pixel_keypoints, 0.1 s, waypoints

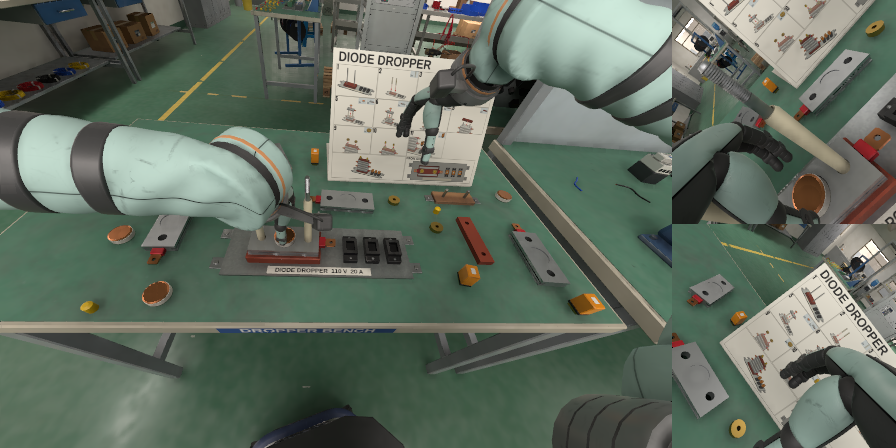R 137 -142 395, -8 65 75, -23 -75 62, 75, tips 13 -5 105, 20 83 105, 5 83 105. L -92 3 400, -9 65 75, 2 76 -65, 51, tips 13 -8 104, 20 -71 106, 6 -72 105. Base. Camera 394, 9 -64 -76

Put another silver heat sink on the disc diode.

R546326705537436677527397650t500500500i500500500m500500500 L429316247437471294444420327t500501500i500499500m500498500
